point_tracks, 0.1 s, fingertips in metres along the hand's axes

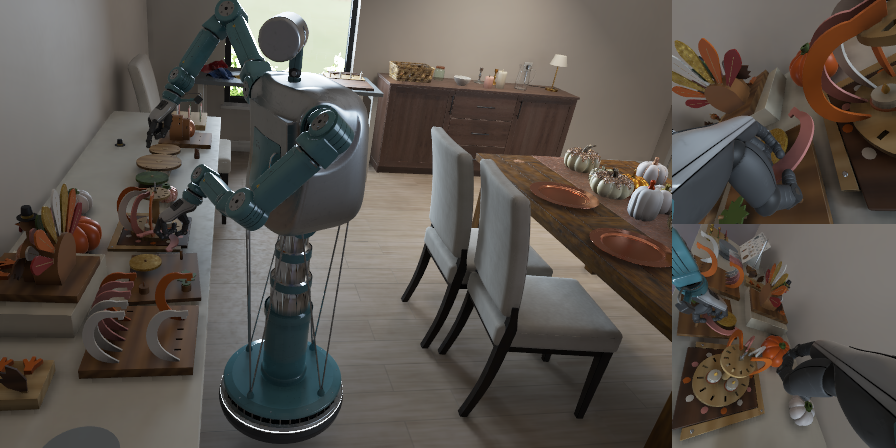R -600 -285 1851, -11 89 43, -57 30 -76, 0, tips 33 78 95, 29 110 121, 6 40 64. L -513 47 1692, -11 89 43, 78 -19 59, 10, tips 17 -29 106, 18 -64 108, 6 -44 65. Base. Camera 907, 11 -89 -43
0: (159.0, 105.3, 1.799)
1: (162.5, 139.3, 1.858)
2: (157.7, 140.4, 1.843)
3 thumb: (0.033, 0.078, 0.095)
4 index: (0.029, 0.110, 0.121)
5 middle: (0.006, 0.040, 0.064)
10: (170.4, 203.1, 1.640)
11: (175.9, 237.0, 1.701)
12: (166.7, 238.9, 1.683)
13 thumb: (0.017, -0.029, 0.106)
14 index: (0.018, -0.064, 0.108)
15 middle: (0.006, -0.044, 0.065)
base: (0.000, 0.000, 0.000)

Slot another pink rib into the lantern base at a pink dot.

0: (159.1, 105.3, 1.799)
1: (162.6, 139.4, 1.859)
2: (157.8, 140.5, 1.844)
4 index: (0.029, 0.109, 0.121)
5 middle: (0.005, 0.040, 0.064)
10: (170.3, 202.4, 1.639)
11: (174.3, 236.7, 1.697)
12: (168.1, 238.0, 1.685)
13 thumb: (0.017, -0.031, 0.105)
14 index: (0.018, -0.060, 0.106)
